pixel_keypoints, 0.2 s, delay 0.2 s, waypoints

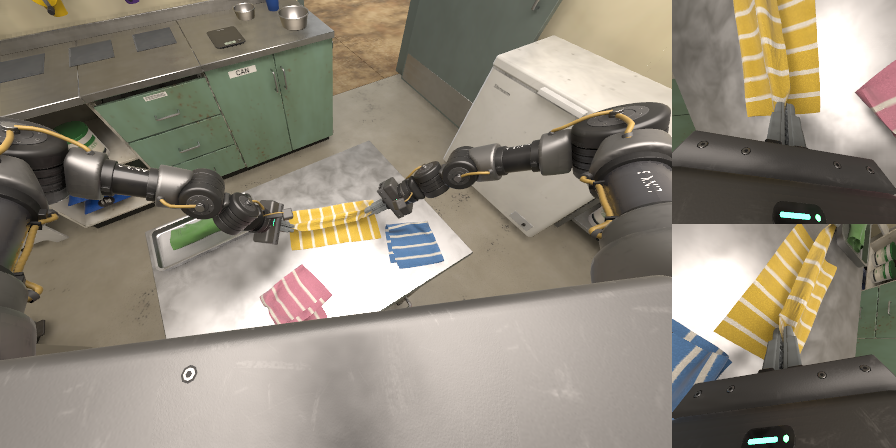R 106 -41 747, -70 36 62, -64 -69 -33, 2. L -141 12 713, 39 17 91, -13 98 -13, 2. Base. Head -7 60. Camera 1535, 1 -50 -87

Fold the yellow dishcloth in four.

R564468507534492514532489516 L431511516455521517456514515 B500500500 E501500
